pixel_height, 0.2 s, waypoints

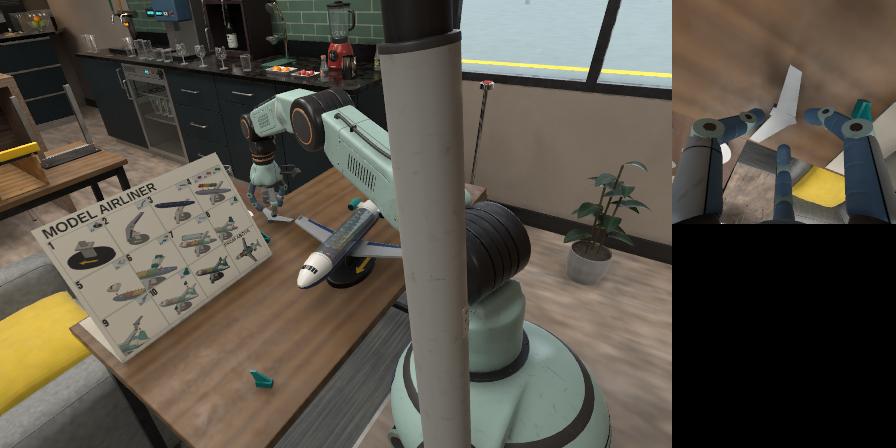R -226 584 1017, 0 100 0, -62 0 -78, 51, tips 0 -33 147, 29 17 146, -29 17 146. Base. Camera 631, -3 54 84, 100 5 0

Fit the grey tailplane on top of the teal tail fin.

R271212029t500500500i500500500m500500500 B500500500
